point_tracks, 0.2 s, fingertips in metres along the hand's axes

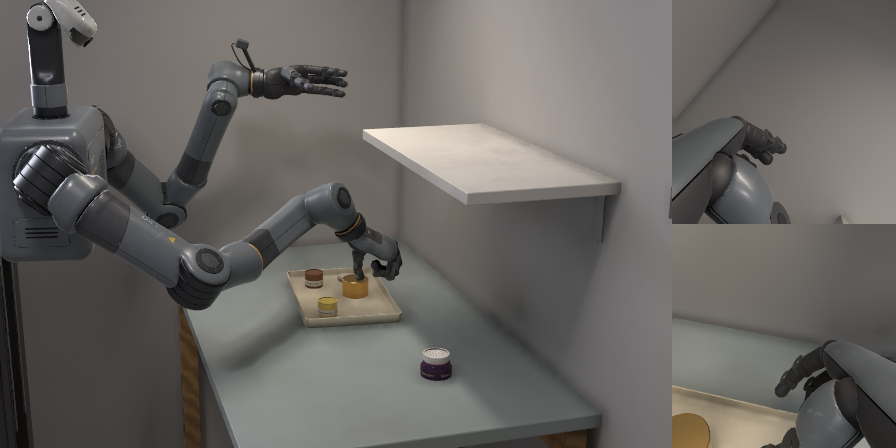R 85 107 2046, -5 79 61, 100 6 -1, 31, tips 17 14 124, 26 79 125, 6 44 75, -13 40 67. L -22 -302 2104, 82 27 -51, -57 27 -78, 96, tips 17 13 122, 29 -106 124, 6 -107 125, -18 -107 121. Camera 754, 0 -96 -28
0: (379.9, 229.2, 1.973)
1: (363.5, 273.7, 2.046)
2: (387.8, 275.2, 2.046)
3 thumb: (0.017, 0.014, 0.124)
4 index: (0.026, 0.079, 0.125)
5 middle: (0.006, 0.044, 0.075)
6 ring: (-0.013, 0.040, 0.067)
10: (280.1, 71.3, 2.165)
11: (308.6, 86.4, 2.059)
12: (339.8, 77.6, 2.149)
13 thumb: (0.017, 0.013, 0.122)
14 index: (0.029, -0.106, 0.124)
15 middle: (0.006, -0.107, 0.125)
16 ring: (-0.018, -0.107, 0.121)

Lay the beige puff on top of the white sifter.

0: (371.7, 222.7, 2.021)
1: (354.2, 266.3, 2.093)
2: (377.7, 267.2, 2.097)
6 ring: (-0.013, 0.040, 0.066)
10: (280.1, 71.4, 2.165)
11: (308.6, 86.5, 2.059)
12: (339.9, 77.7, 2.149)
